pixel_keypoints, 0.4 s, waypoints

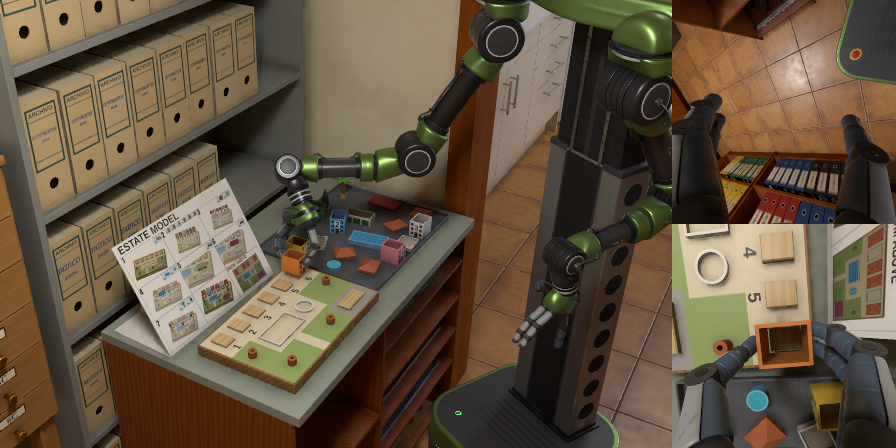R -111 87 2214, -20 96 18, -87 -26 42, 51, tips 0 -34 145, 12 34 147, -12 34 147. L 492 283 1977, -37 89 27, 77 13 62, 126, tips 0 75 145, 12 -74 147, -12 -74 147. Base. Camera 2095, 0 -85 -52

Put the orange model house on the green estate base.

R466487502467555503450546500t500512498i500488498m500488498 L724609500 B500500501
